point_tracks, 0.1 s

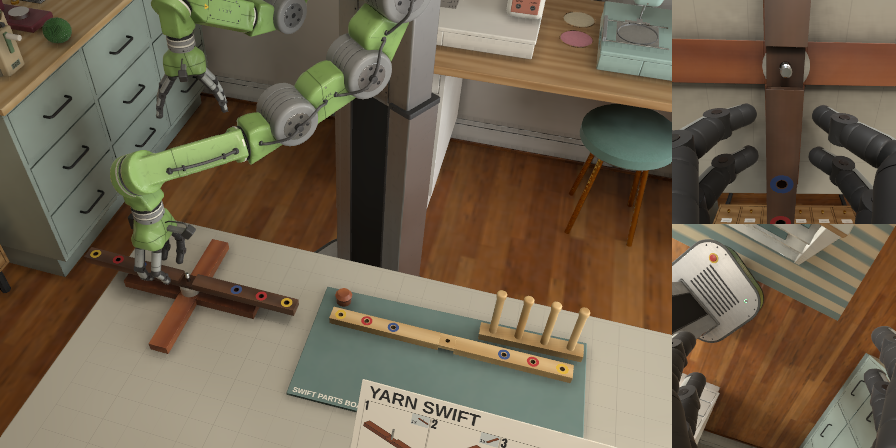R -335 -274 1584, 0 74 67, -99 12 -13, 126, tips 18 -74 147, 18 74 147, -18 74 147, -18 -74 147. L -356 89 1418, 2 71 70, -30 67 -68, 41, tips 19 28 147, 18 -29 147, -18 -28 146, -18 29 147. Base. Camera 1991, -1 -71 -71
0: (182.9, 58.1, 1.504)
1: (222.4, 102.0, 1.593)
2: (158.8, 107.9, 1.574)
3: (0.018, -0.074, 0.147)
4: (0.018, 0.074, 0.147)
5: (-0.018, 0.074, 0.147)
6: (-0.018, -0.074, 0.147)
10: (151.6, 224.5, 1.334)
11: (156.7, 276.1, 1.397)
12: (170.6, 255.3, 1.438)
13: (0.019, 0.028, 0.147)
14: (0.018, -0.029, 0.147)
15: (-0.018, -0.028, 0.146)
16: (-0.018, 0.029, 0.147)
base: (0.000, 0.000, 0.000)

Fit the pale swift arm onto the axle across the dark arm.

0: (183.0, 58.1, 1.504)
1: (222.4, 101.9, 1.593)
2: (158.8, 107.8, 1.575)
10: (161.3, 216.1, 1.310)
11: (160.8, 271.3, 1.365)
12: (175.1, 252.1, 1.410)
14: (0.018, -0.028, 0.147)
15: (-0.018, -0.029, 0.147)
